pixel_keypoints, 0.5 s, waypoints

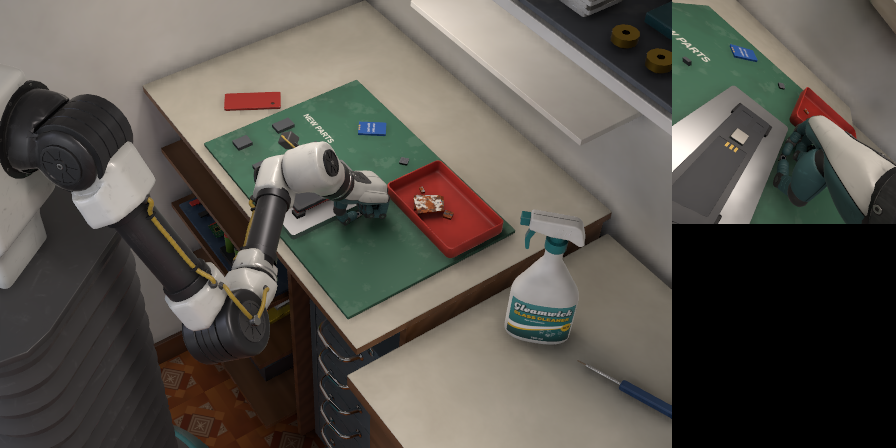R 42 -10 1761, 1 68 73, 82 -43 39, 1, tips 17 35 106, 19 57 107, 7 43 71, -10 40 63, -21 39 57. Base. Camera 2172, -1 -68 -73

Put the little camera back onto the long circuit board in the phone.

R523406492519483493526477492t500501499i500497499m500500496r500501497l500500498 B500500500
